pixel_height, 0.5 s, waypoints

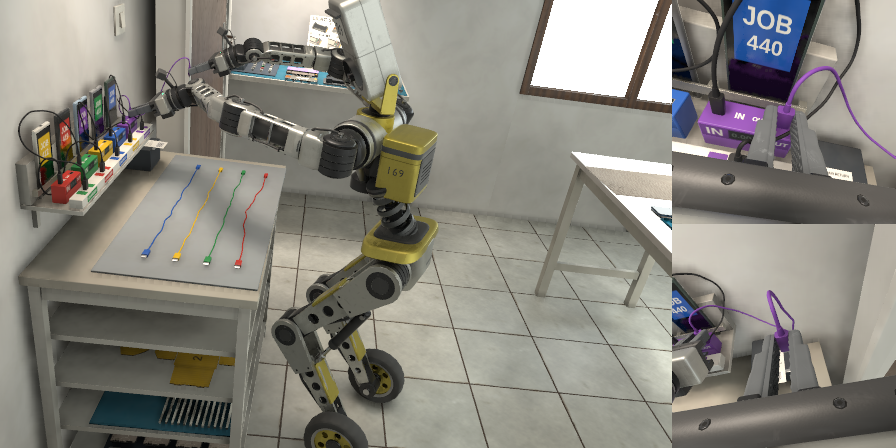R -403 476 1931, -91 42 -1, 0 0 100, 11. L -537 577 1744, -91 42 -1, -1 0 100, 15. Base. Camera 792, 6 45 89, 99 -13 0

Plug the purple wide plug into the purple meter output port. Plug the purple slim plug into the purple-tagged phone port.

R192069316500500500494 L133111215501500499511 B500500500
